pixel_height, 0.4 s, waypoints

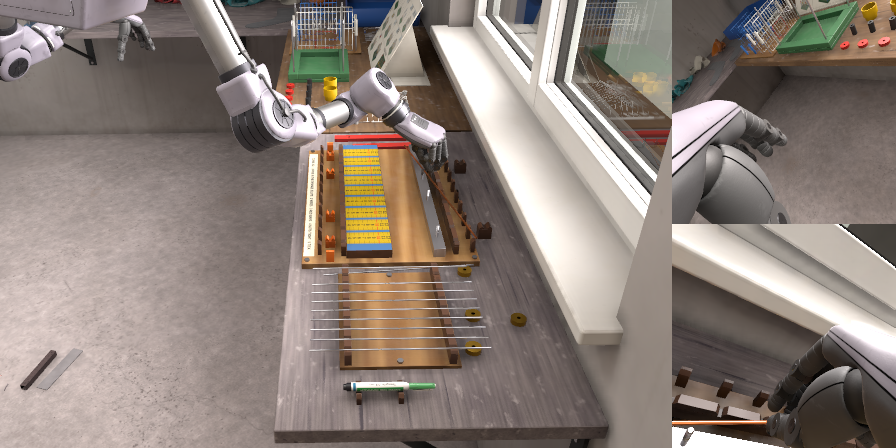R 205 654 1279, 15 99 5, 95 -13 -30, 0, tips 15 40 124, 21 57 126, 5 49 123, -12 41 60, -27 39 55. L -590 553 1826, 0 100 0, -49 0 -87, 96, tips 15 12 123, 26 -105 124, 5 -106 125, -16 -106 122, -40 -102 103. Base. Camera 743, -1 53 85, 100 1 0

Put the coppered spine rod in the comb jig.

R430164089500500500568t501450500i505548499m500494452r500499506l500499504 L134051190500500500500t500500500i500500500m500500500 B500500500
